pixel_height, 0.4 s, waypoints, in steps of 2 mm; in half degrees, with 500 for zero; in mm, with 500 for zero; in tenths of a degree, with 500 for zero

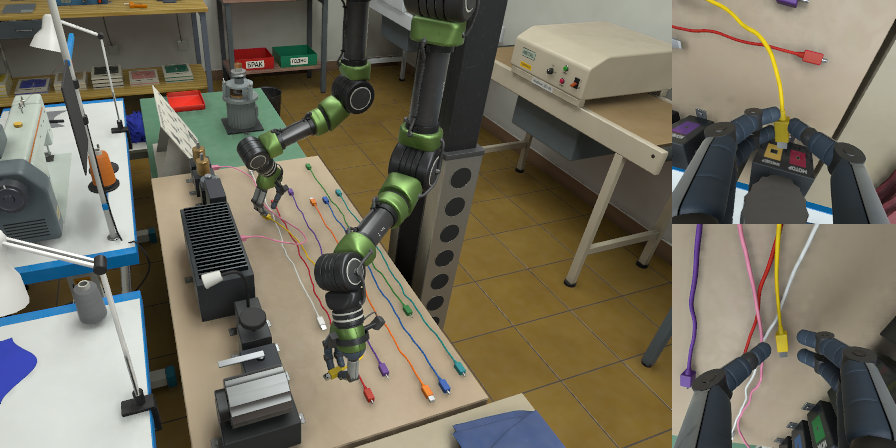R -182 919 1378, -8 100 4, -67 -3 -74, 27, tips 0 -23 146, 12 22 147, -12 21 147. L 41 863 698, -11 99 10, 46 13 -88, 8, tips 0 12 144, 12 -12 146, -12 -15 146. Base. Camera 1768, 2 58 82, 100 -4 0

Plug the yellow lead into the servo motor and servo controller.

R265206425500500500501t500500500i500500500m500501500 L338368452500500500492t500482491i500515494m500517493 B500500500
